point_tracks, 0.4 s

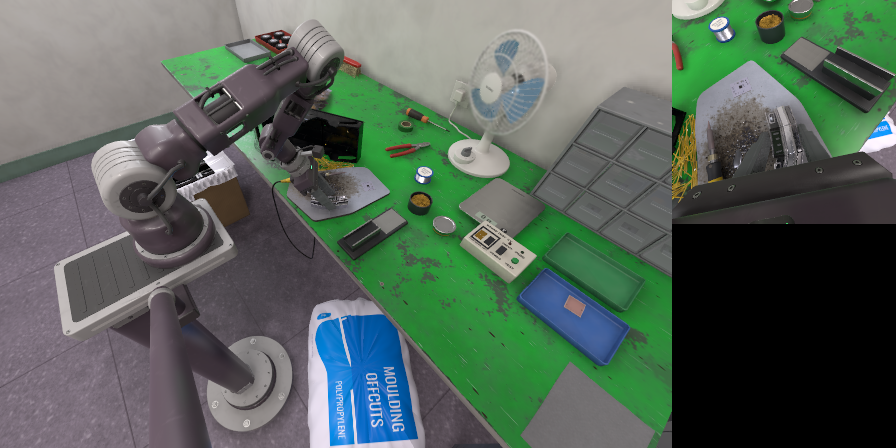R -18 -76 834, 53 51 67, 4 78 -63, 48. Camera 631, 0 -63 -78
0: (305.2, 172.8, 0.753)
1: (328.8, 190.1, 0.855)
2: (329.5, 206.2, 0.813)

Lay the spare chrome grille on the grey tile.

0: (305.6, 172.8, 0.753)
1: (329.0, 188.1, 0.861)
2: (329.8, 208.4, 0.807)
